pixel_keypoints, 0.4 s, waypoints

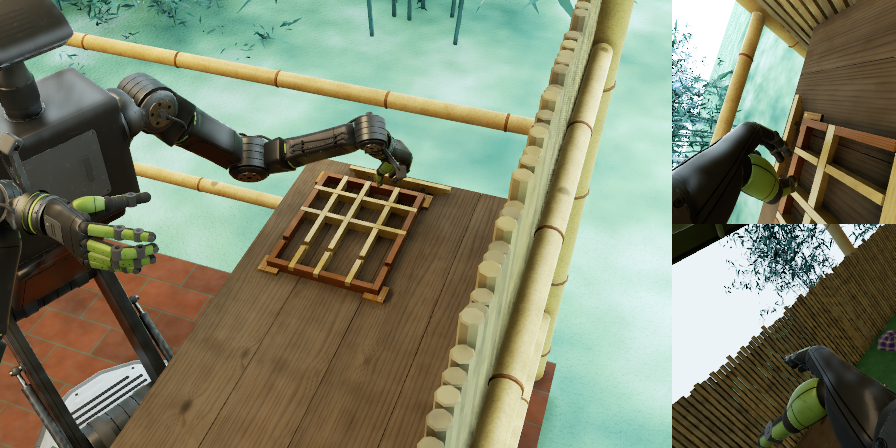R -264 -7 1075, 97 -9 24, 25 52 -82, 96, tips 15 -12 123, 21 106 124, 4 106 125, -13 107 122, -28 104 102. L 122 -106 1838, -22 57 79, -81 35 -48, 26, tips 15 -26 125, 24 -67 125, 6 -67 125, -10 -40 66, -21 -39 60. Base. Camera 1998, -3 -75 -66

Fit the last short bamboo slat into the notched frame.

R218503500307460500312523500 L587357534566422519574407528t500500500i500500500m500500501r500500500l501501500
